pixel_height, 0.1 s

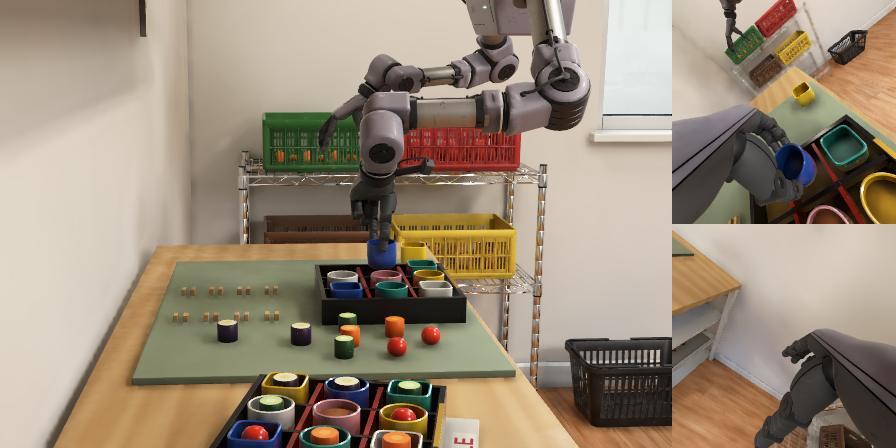R 28 288 2449, 0 100 0, -100 0 -7, 96, tips 15 -12 123, 26 105 124, 5 106 125, -16 106 122, -40 102 103. L 84 367 1673, 0 100 0, 7 0 -100, 47, tips 15 -14 124, 23 -77 125, 5 -76 126, -12 -43 56, -28 -40 51. Base. Camera 478, 0 20 98, 100 0 0

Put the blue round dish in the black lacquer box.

L380246097500500500486t501487498i500506499m500506499r500500500l500501501 B500500500
